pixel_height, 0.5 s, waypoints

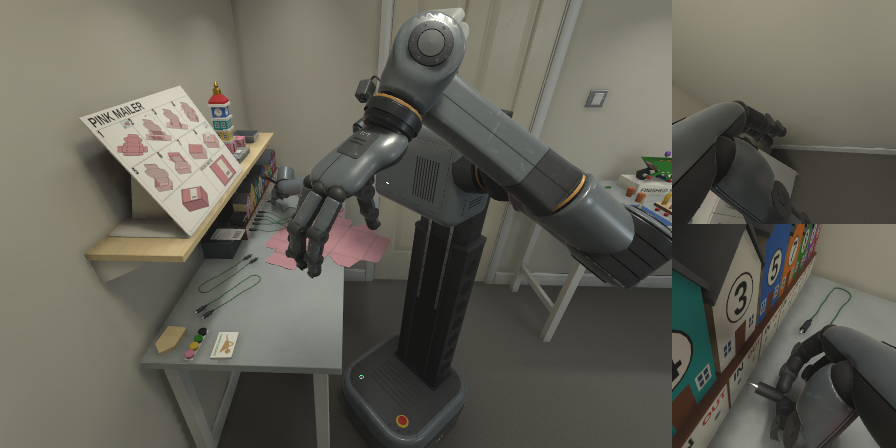R -307 719 1417, -39 92 -5, 2 6 100, 0, tips 17 34 108, 25 54 109, 6 45 63, -14 43 56. L 3 220 343, 0 100 0, 79 0 61, 96, tips 17 13 122, 29 -106 123, 6 -107 125, -18 -107 121. Base. Camera 743, 0 51 86, 100 0 0

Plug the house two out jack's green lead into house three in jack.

R271202021499495499501t503507497i500495497m500499500r500500500 L338235524 B500500500
